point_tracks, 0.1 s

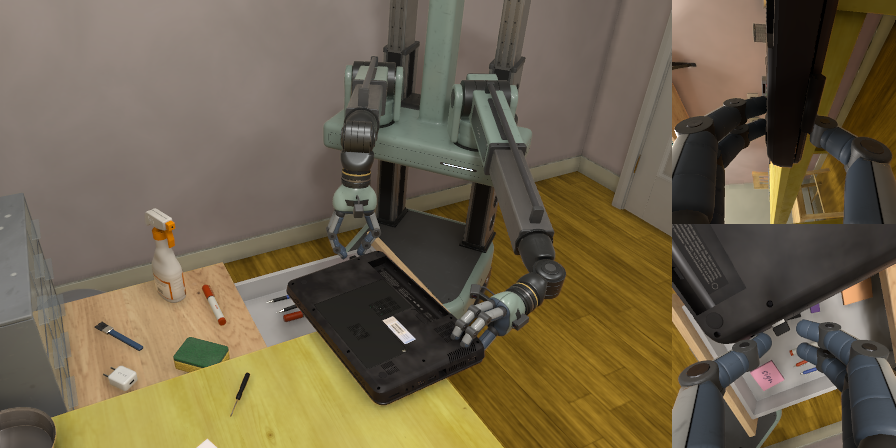R 34 54 1252, -4 92 39, -99 1 -12, 22, tips 0 -20 145, 12 19 147, -12 19 147. L 223 214 1038, -77 43 -46, 8 79 61, 24, tips 0 21 145, 12 -20 145, -12 -21 146. Camera 1000, 1 -84 -55
0: (354.0, 195.5, 1.205)
1: (360.7, 248.3, 1.254)
2: (341.4, 248.6, 1.249)
3: (0.000, -0.020, 0.145)
4: (0.012, 0.019, 0.147)
5: (-0.012, 0.019, 0.147)
10: (504.9, 310.1, 1.093)
11: (460.7, 352.5, 1.051)
12: (462.0, 335.7, 1.024)
13: (0.000, 0.021, 0.145)
14: (0.012, -0.020, 0.145)
15: (-0.012, -0.021, 0.146)

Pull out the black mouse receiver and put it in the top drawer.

0: (353.7, 198.8, 1.208)
1: (360.4, 251.4, 1.257)
2: (341.1, 251.7, 1.252)
3: (0.000, -0.019, 0.145)
10: (504.2, 309.6, 1.093)
11: (460.7, 349.9, 1.047)
12: (461.5, 338.9, 1.029)
13: (0.000, -0.017, 0.122)
14: (0.012, 0.006, 0.136)
15: (-0.012, 0.011, 0.129)
